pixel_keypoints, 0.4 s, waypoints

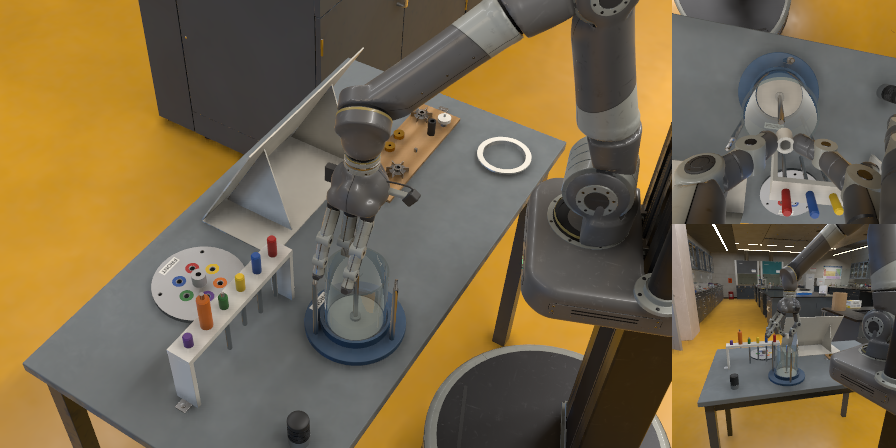R 39 29 1600, -2 72 70, -44 62 -65, 12, tips 0 -18 176, 30 108 170, 0 18 178, -30 95 176. Base. Camera 1431, 0 -69 -73

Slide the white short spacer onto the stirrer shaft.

R523452504522521502518531507t500508497i500500500m500486495r500500500 B500500500
